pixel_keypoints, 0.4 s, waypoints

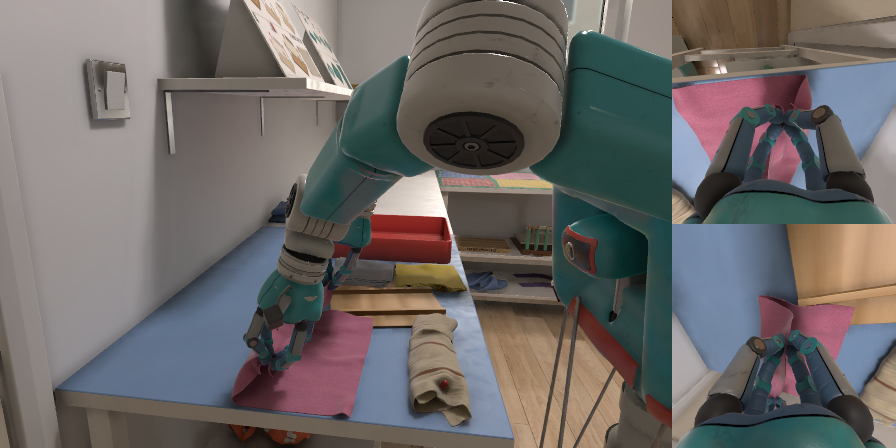R -10 94 799, -31 91 27, 53 41 -74, 0, tips 0 -4 123, 8 0 126, 0 8 127, -6 0 125. L -83 176 610, -30 91 28, -79 -7 -61, 3, tips 0 7 119, 8 0 120, 0 -9 120, -8 0 120. Base. Camera 371, 0 -97 -24

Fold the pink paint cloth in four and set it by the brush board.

R524500502499591501506600501t500524483i463500468m500461469r534500470 L468590503438711504451709499t500488492i477500484m500524483r523500484 B500500500
